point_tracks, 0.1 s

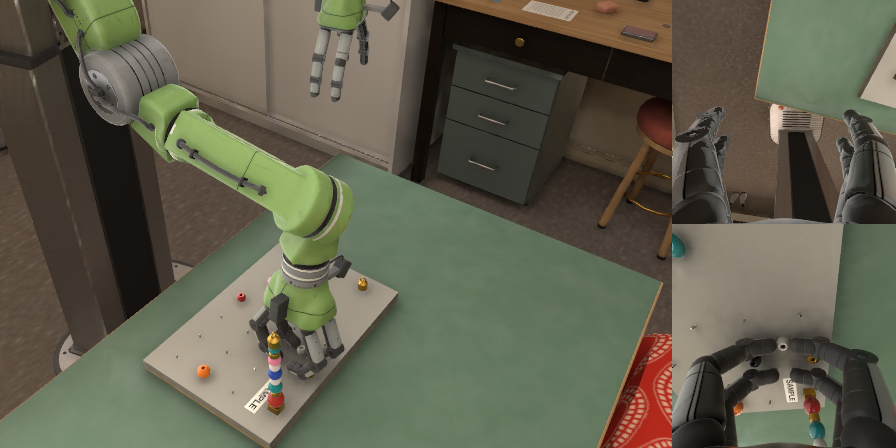R -59 187 881, -13 83 54, 77 43 -47, 11, tips 18 -14 130, 18 13 130, -18 14 130, -18 -13 130. L 8 -262 1112, -4 77 64, -34 59 -73, 126, tips 18 74 147, 18 -74 147, -18 -74 147, -18 74 147. Base. Camera 726, 4 -77 -63
0: (300.9, 291.5, 0.816)
1: (284.1, 352.9, 0.889)
2: (300.7, 364.7, 0.874)
3: (0.018, -0.014, 0.130)
4: (0.018, 0.013, 0.130)
5: (-0.018, 0.014, 0.130)
6: (-0.018, -0.013, 0.130)
10: (343.0, 3.6, 1.035)
11: (324.6, 90.2, 1.058)
12: (353.2, 55.4, 1.165)
13: (0.018, 0.074, 0.147)
14: (0.018, -0.074, 0.147)
15: (-0.018, -0.074, 0.147)
16: (-0.018, 0.074, 0.147)
base: (0.000, 0.000, 0.000)

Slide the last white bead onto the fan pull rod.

0: (300.9, 291.5, 0.816)
1: (285.6, 353.9, 0.887)
2: (299.2, 363.6, 0.875)
3: (0.018, -0.013, 0.131)
4: (0.018, 0.011, 0.130)
5: (-0.018, 0.010, 0.130)
6: (-0.018, -0.009, 0.130)
10: (342.9, 3.5, 1.036)
11: (324.6, 90.1, 1.058)
12: (353.2, 55.3, 1.165)
